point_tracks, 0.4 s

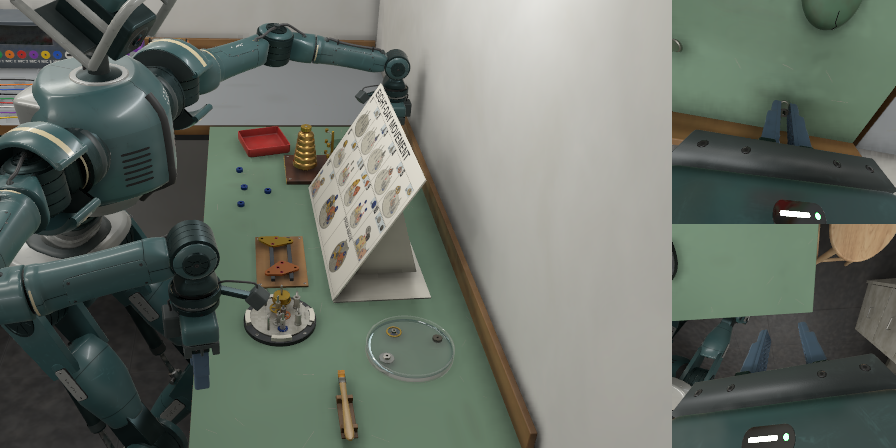R -195 207 1116, -5 83 55, 26 54 -80, 40. L 136 -209 1995, -5 84 54, -9 -54 84, 11. Base. Camera 935, 5 -84 -55
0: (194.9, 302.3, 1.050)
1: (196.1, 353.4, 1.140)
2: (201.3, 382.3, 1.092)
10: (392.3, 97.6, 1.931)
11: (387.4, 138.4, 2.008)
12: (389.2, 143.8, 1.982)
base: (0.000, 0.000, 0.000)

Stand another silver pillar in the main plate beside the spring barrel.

10: (392.9, 87.9, 1.917)
11: (388.2, 130.3, 1.990)
12: (389.4, 133.8, 1.973)
